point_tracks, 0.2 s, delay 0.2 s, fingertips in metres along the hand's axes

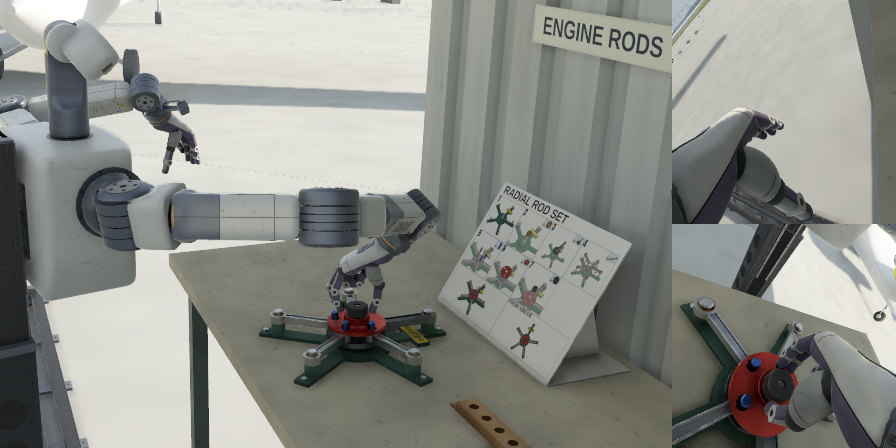R 40 160 1756, -3 94 33, -99 -8 13, 47, tips 15 16 124, 24 77 125, 6 78 125, -10 40 65, -22 39 60. L -392 -151 2275, -3 95 32, -52 26 -82, 96, tips 15 12 123, 21 -106 124, 4 -106 125, -13 -107 122, -28 -104 102. Base. Camera 796, 3 -95 -32
0: (358.0, 247.5, 1.717)
1: (372.5, 306.5, 1.752)
2: (338.7, 303.4, 1.761)
3 thumb: (0.015, 0.016, 0.124)
4 index: (0.024, 0.077, 0.125)
5 middle: (0.006, 0.078, 0.125)
6 ring: (-0.010, 0.040, 0.065)
7 little: (-0.022, 0.039, 0.060)
10: (178.8, 116.6, 2.237)
11: (164.7, 168.1, 2.227)
12: (194.8, 158.8, 2.322)
13 thumb: (0.015, 0.012, 0.123)
14 index: (0.021, -0.106, 0.124)
15 middle: (0.004, -0.106, 0.125)
16 ring: (-0.013, -0.107, 0.122)
17 little: (-0.028, -0.104, 0.102)
base: (0.000, 0.000, 0.000)

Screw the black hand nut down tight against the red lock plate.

0: (358.0, 247.5, 1.717)
1: (368.8, 304.3, 1.762)
2: (341.9, 305.8, 1.750)
3 thumb: (0.015, 0.020, 0.124)
4 index: (0.024, 0.071, 0.125)
5 middle: (0.006, 0.069, 0.125)
6 ring: (-0.010, 0.040, 0.066)
7 little: (-0.021, 0.039, 0.060)
10: (178.7, 116.5, 2.236)
11: (164.6, 168.1, 2.227)
12: (194.7, 158.7, 2.322)
